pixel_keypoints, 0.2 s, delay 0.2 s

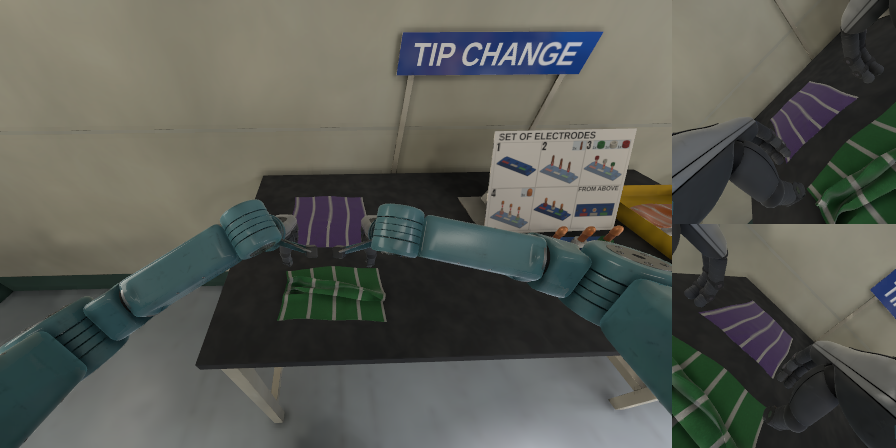R 75 66 564, 0 68 73, 1 -73 68, 39, tips 15 19 124, 22 74 125, 4 74 125. L -106 65 566, 0 68 73, -2 73 -68, 40, tips 15 -19 124, 21 -74 126, 4 -74 125. Base. Head 0 43. Camera 537, 0 -73 -68

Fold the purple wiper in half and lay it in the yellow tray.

R537486509532556507530526507t500500500i500500500m500500500 L446485509452552511456526503t500499500i500500500m500500500 B581503498
